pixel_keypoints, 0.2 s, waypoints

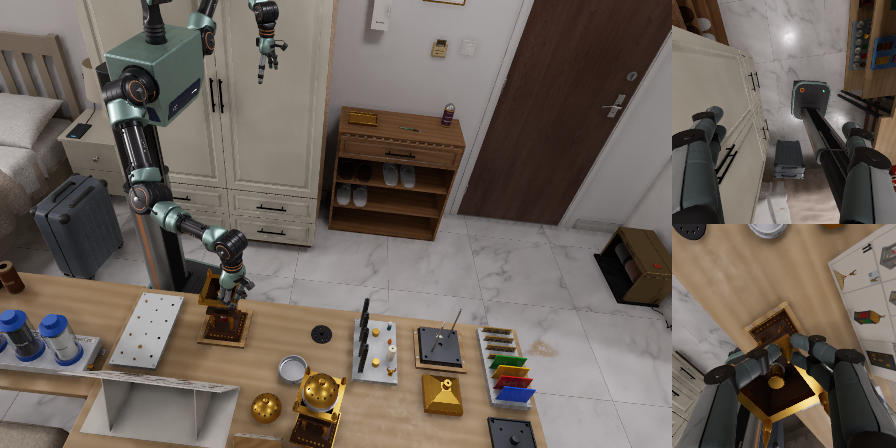R -318 236 1405, -11 75 65, -54 50 -67, 10, tips 0 -13 144, 12 15 146, -12 14 146. L -279 -613 1816, -9 73 67, -24 64 -73, 126, tips 0 75 145, 12 -74 147, -12 -74 147. Base. Camera 1377, 9 -73 -67

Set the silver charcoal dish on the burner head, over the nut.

R397567494403601497394612492t500499500i500499500m500500500 L430229500 B500500500
